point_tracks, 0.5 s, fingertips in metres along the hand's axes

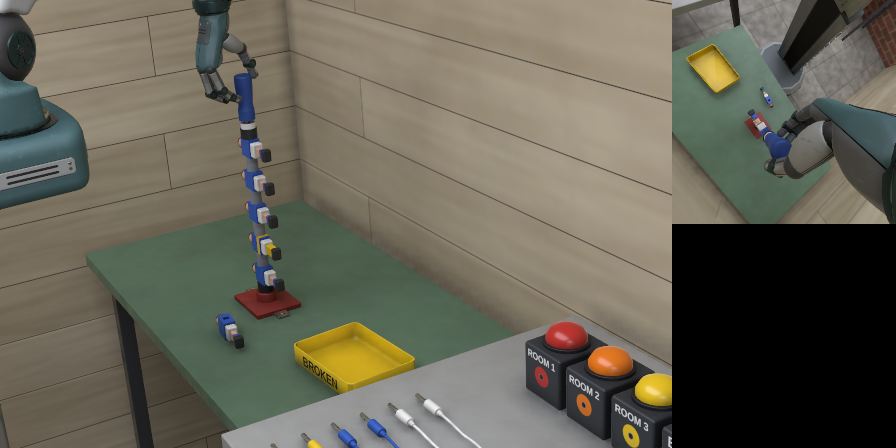R -163 -242 1949, 51 56 65, -55 79 -26, 38, tips 15 19 124, 21 73 126, 3 71 125. Base. Camera 1600, -8 -93 -37
0: (200.9, 37.4, 1.871)
1: (250.7, 71.0, 1.957)
2: (231.7, 96.5, 1.941)
3 thumb: (0.015, 0.019, 0.124)
4 index: (0.021, 0.073, 0.126)
5 middle: (0.003, 0.071, 0.125)
base: (0.000, 0.000, 0.000)

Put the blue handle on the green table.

0: (197.3, 28.8, 1.941)
1: (254.4, 71.7, 1.933)
2: (227.7, 94.9, 1.969)
3 thumb: (0.015, 0.014, 0.124)
4 index: (0.021, 0.080, 0.126)
5 middle: (0.003, 0.079, 0.125)
